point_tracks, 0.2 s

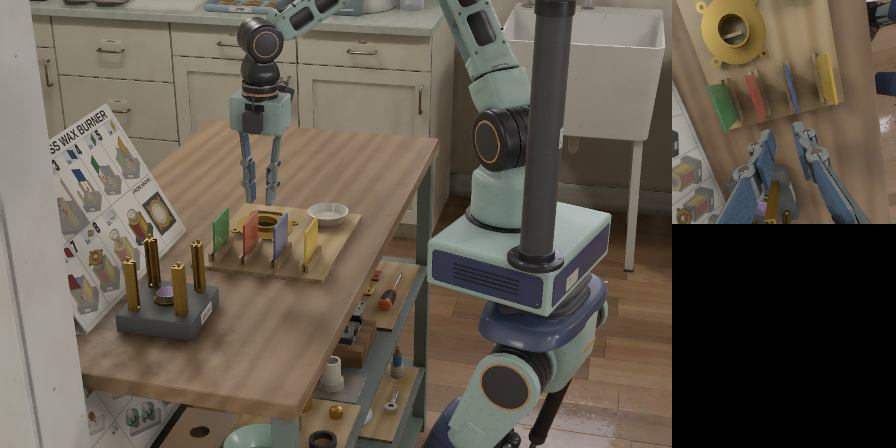R -136 -59 1837, -3 91 42, 97 13 -22, 25. Base. Camera 882, -1 -91 -42
0: (259.5, 128.0, 1.786)
1: (248.2, 189.1, 1.842)
2: (271.5, 192.2, 1.832)
base: (0.000, 0.000, 0.000)

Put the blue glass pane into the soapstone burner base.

0: (276.5, 132.1, 1.821)
1: (265.3, 191.8, 1.877)
2: (288.2, 194.8, 1.867)
